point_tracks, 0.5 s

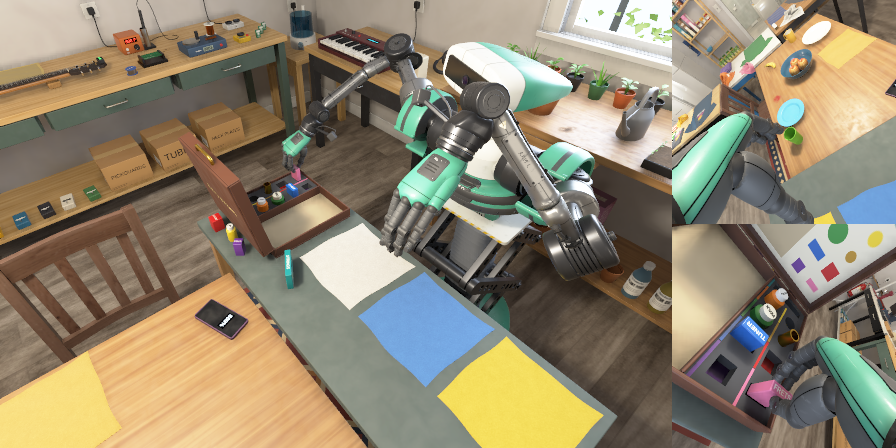R -149 -207 1483, -10 61 79, -78 44 -44, 12, tips 15 31 124, 24 58 125, 6 58 126, -10 42 56, -22 42 51. L 128 2 683, 3 73 68, 78 -44 44, 96, tips 15 12 123, 21 -106 124, 4 -106 125, -13 -107 122, -28 -104 102. Base. Camera 1717, -4 -73 -68
0: (294.8, 141.0, 1.388)
1: (297.5, 164.6, 1.490)
2: (290.4, 167.9, 1.476)
3: (0.015, 0.031, 0.124)
4: (0.024, 0.058, 0.125)
5: (0.006, 0.058, 0.126)
6: (-0.010, 0.042, 0.056)
7: (-0.022, 0.042, 0.051)
10: (419.1, 165.0, 0.601)
11: (434.8, 209.2, 0.709)
12: (386.3, 240.1, 0.658)
13: (0.015, 0.012, 0.123)
14: (0.021, -0.106, 0.124)
15: (0.004, -0.106, 0.125)
16: (-0.013, -0.107, 0.122)
17: (-0.028, -0.104, 0.102)
base: (0.000, 0.000, 0.000)

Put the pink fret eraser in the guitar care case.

0: (295.1, 143.4, 1.395)
1: (296.4, 167.3, 1.494)
2: (291.9, 169.4, 1.485)
3: (0.016, 0.043, 0.121)
4: (0.023, 0.052, 0.124)
5: (0.006, 0.053, 0.123)
6: (-0.011, 0.042, 0.057)
7: (-0.021, 0.042, 0.051)
10: (419.1, 165.1, 0.601)
11: (434.8, 209.3, 0.709)
12: (386.2, 240.2, 0.658)
